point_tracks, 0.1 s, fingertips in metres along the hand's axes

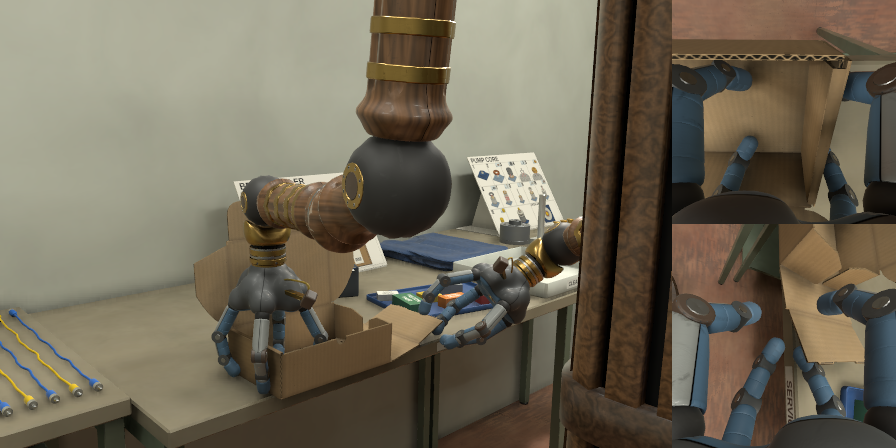R 205 204 1213, -81 59 -3, -15 -16 98, 57, tips 0 -47 179, 60 0 179, 0 30 179, -12 0 179. L -109 240 1079, 1 98 18, -9 18 -98, 104, tips 0 61 179, 59 1 178, 0 -62 179, -61 0 179. Base. Camera 442, 0 -99 -17
0: (494.7, 293.7, 1.216)
1: (450.4, 338.2, 1.175)
2: (437.6, 325.0, 1.251)
3 thumb: (0.000, -0.047, 0.179)
4 index: (0.060, 0.000, 0.179)
5 middle: (0.000, 0.030, 0.179)
6 ring: (-0.012, 0.000, 0.179)
10: (268.1, 297.5, 1.057)
11: (262.6, 382.0, 1.018)
12: (276.4, 352.3, 1.139)
13 thumb: (0.000, 0.061, 0.179)
14 index: (0.059, 0.001, 0.178)
15 middle: (0.000, -0.062, 0.179)
16 ring: (-0.061, 0.000, 0.179)
base: (0.000, 0.000, 0.000)

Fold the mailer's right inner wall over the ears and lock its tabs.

0: (490.6, 284.8, 1.221)
1: (450.0, 330.2, 1.172)
2: (433.4, 317.3, 1.247)
5 middle: (0.002, 0.031, 0.180)
6 ring: (-0.013, 0.000, 0.179)
10: (270.4, 305.9, 1.060)
11: (262.1, 389.9, 1.017)
12: (275.7, 362.3, 1.138)
13 thumb: (0.000, 0.057, 0.178)
14 index: (0.051, 0.005, 0.179)
15 middle: (-0.001, -0.064, 0.181)
16 ring: (-0.057, -0.002, 0.178)
